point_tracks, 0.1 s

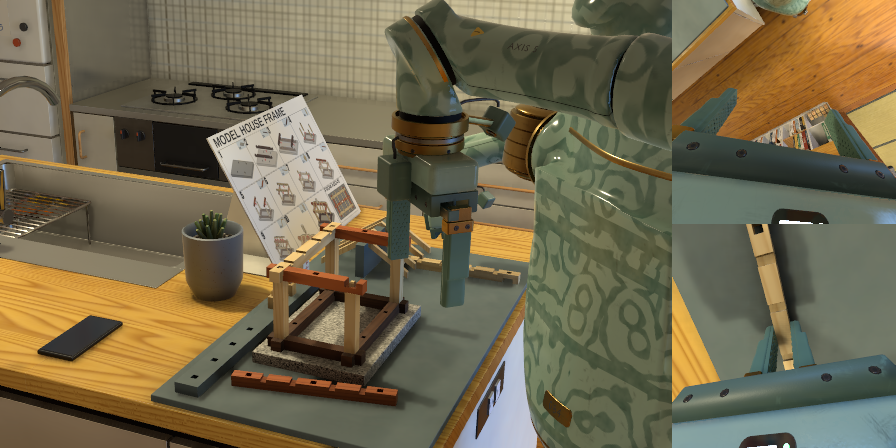R 233 78 1826, 18 94 27, -38 32 -87, 17. L 84 43 908, -1 94 34, 35 33 -88, 110. Base. Camera 732, 1 -94 -34
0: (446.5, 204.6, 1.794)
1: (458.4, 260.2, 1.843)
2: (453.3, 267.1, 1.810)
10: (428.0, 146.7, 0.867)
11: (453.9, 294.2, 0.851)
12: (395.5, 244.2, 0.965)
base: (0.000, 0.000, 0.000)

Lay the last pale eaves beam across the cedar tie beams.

0: (446.6, 203.9, 1.793)
1: (457.3, 261.1, 1.835)
2: (454.5, 264.9, 1.817)
10: (428.0, 146.8, 0.867)
11: (454.0, 294.2, 0.851)
12: (395.5, 244.3, 0.965)
base: (0.000, 0.000, 0.001)
